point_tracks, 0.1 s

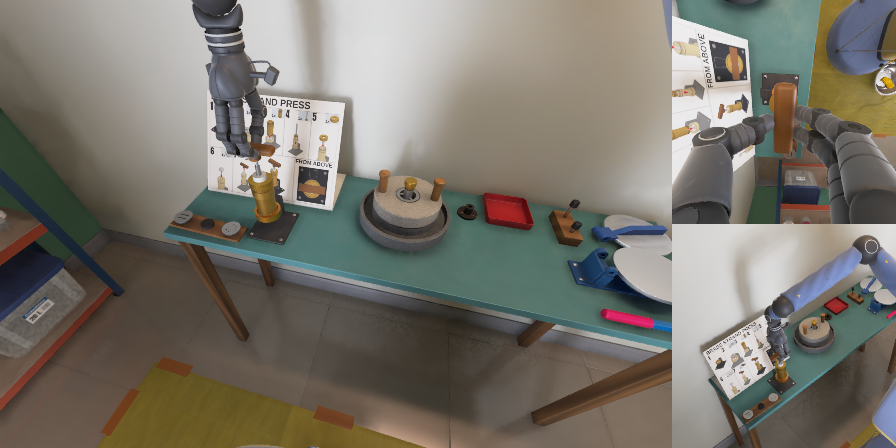R -183 -172 601, 1 70 71, -27 69 -68, 22, tips 0 -23 175, 15 21 178, -15 22 178. Camera 571, 0 -71 -71
0: (235.5, 84.5, 0.516)
1: (254.4, 138.6, 0.615)
2: (245.3, 148.1, 0.587)
3: (0.000, -0.023, 0.175)
4: (0.015, 0.021, 0.178)
5: (-0.015, 0.022, 0.178)

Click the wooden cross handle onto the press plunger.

0: (235.4, 85.5, 0.518)
1: (252.8, 140.9, 0.612)
2: (246.9, 147.1, 0.594)
3: (0.000, 0.004, 0.163)
4: (0.015, -0.001, 0.169)
5: (-0.015, 0.001, 0.170)
